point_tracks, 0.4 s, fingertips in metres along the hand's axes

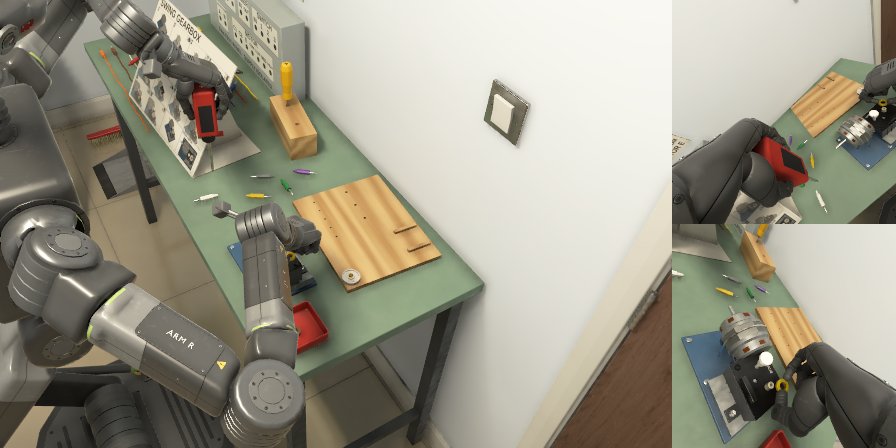R -88 68 1184, -2 69 73, 48 -63 61, 6, tips 18 31 107, 18 61 108, 6 44 65, -10 42 58, -22 41 52. L -255 -216 1175, -2 69 72, -94 24 -26, 35, tips 5 -20 123, 21 -69 125, 5 -71 126, -13 -71 122, -27 -67 109. Base. Camera 992, 3 -69 -72
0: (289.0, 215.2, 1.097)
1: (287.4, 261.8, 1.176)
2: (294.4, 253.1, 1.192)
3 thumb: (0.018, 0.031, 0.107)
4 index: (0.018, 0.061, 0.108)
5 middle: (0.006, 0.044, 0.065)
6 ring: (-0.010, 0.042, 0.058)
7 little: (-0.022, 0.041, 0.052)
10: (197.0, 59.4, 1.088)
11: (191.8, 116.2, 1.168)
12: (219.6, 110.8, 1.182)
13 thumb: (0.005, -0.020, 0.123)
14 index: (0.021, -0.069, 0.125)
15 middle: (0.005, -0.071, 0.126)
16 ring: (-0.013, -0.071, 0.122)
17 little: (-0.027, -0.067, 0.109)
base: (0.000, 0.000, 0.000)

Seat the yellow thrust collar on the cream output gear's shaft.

0: (289.3, 214.1, 1.100)
1: (287.2, 260.7, 1.178)
2: (292.6, 254.3, 1.191)
3 thumb: (0.018, 0.034, 0.105)
4 index: (0.018, 0.057, 0.106)
7 little: (-0.021, 0.041, 0.053)
10: (196.9, 59.0, 1.087)
11: (195.6, 115.0, 1.169)
12: (215.8, 111.1, 1.180)
13 thumb: (0.014, -0.059, 0.110)
14 index: (0.020, -0.048, 0.118)
15 middle: (0.006, -0.060, 0.122)
16 ring: (-0.012, -0.065, 0.120)
